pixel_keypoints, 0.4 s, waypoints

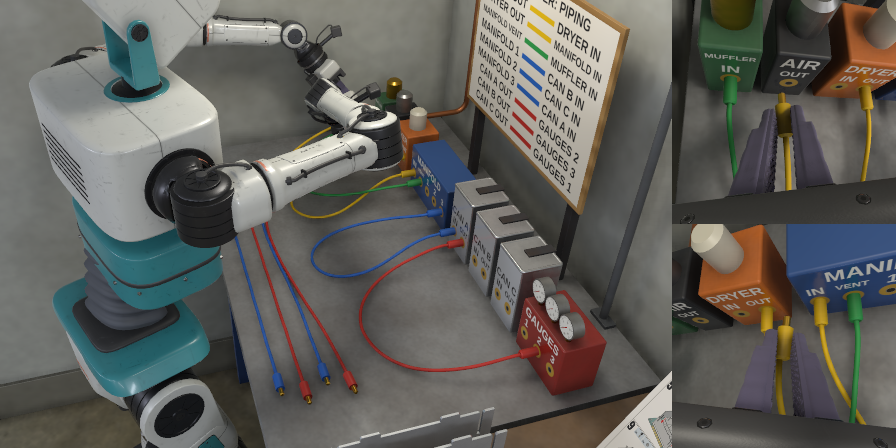R 107 -169 1636, 51 32 80, 14 88 -45, 14. L 60 -273 1777, 63 65 44, 34 27 -90, 14. Base. Camera 1815, 0 -79 -61

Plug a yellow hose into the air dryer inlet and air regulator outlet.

R520356547541377546544388551 L502306513534359513530357506 B500500500
